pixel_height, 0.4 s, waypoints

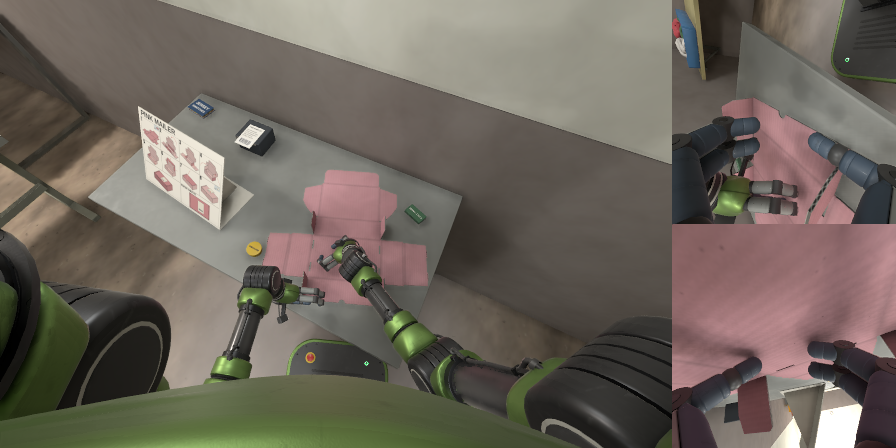R -31 961 386, -56 78 26, -55 -11 -83, 44, tips 0 -30 129, 12 31 131, -12 31 130. L -60 907 201, 76 64 -7, -64 77 6, 46, tips 0 32 129, 12 -31 130, -12 -31 130. Base. Camera 971, 0 89 46, 100 0 0

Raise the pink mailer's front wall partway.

R327254000497500501509t500492504i500500501m500500501 L315295071500500500501t500500500i500500500m500500500 B500500500
